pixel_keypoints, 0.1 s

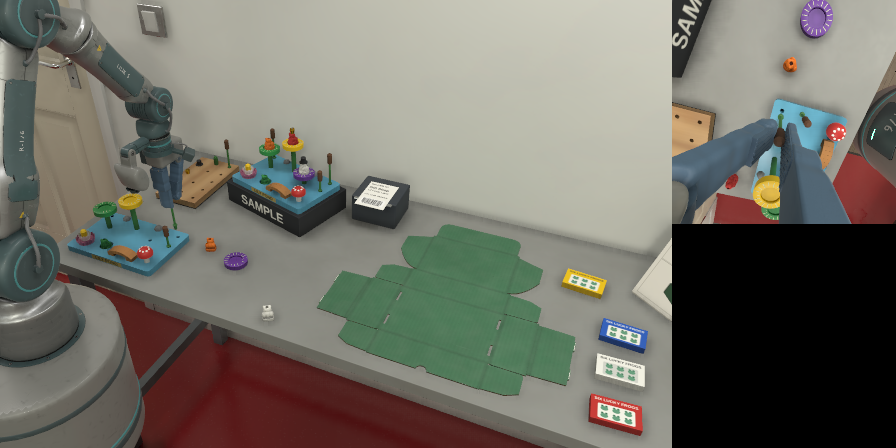R -397 -54 1439, 1 82 57, -43 51 -74, 10. Base. Camera 901, -1 -82 -57

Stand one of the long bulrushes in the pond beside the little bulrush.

R325401503336465500331471505 B500500500
